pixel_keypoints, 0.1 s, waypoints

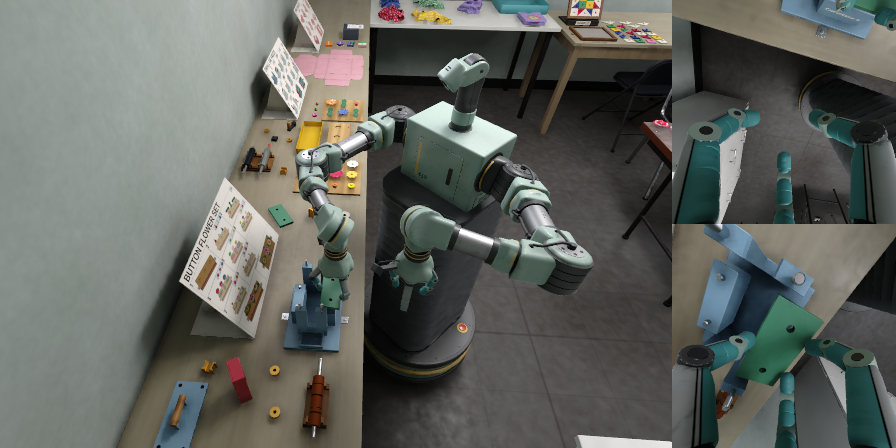R -1 181 1126, 0 71 70, 100 4 -4, 58, tips 0 -44 147, 27 20 146, -26 20 146. L 181 173 995, 0 71 70, -66 -53 54, 63, tips 0 40 146, 34 -20 147, -34 -20 147. Base. Camera 1056, 0 -71 -70

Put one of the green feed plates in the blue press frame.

R499561518488600516509602516t500516497i496484496m500492498 L577555500557585502584617498t500500500i501499500m499499500 B500500500
